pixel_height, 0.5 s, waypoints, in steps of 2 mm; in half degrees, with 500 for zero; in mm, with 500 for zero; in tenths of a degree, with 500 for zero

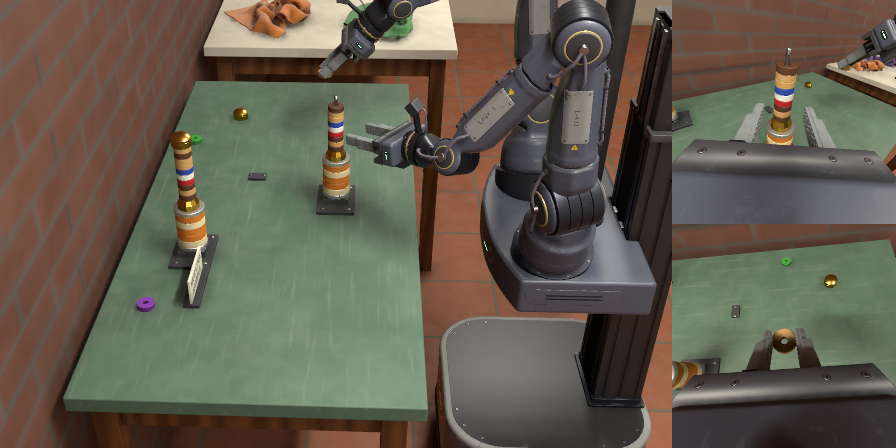R -26 804 1823, -69 72 0, 2 1 100, 29. L 49 815 1530, -74 14 65, 66 0 75, 50. Base. Camera 1760, 0 56 83, 100 0 0

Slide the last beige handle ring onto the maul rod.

R332063522500459503471 L361134473500500501500 B500500500
